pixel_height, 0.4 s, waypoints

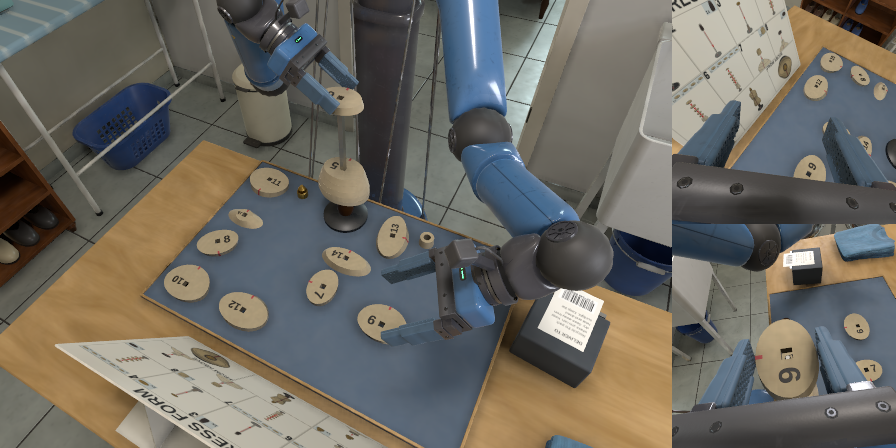R -16 487 678, 72 56 -41, -48 -3 -88, 60. L 50 549 302, -83 55 6, 7 0 100, 82. Base. Camera 821, -4 78 63, 100 5 0

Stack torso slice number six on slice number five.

R341133244500500500494 L393304272 B500500500
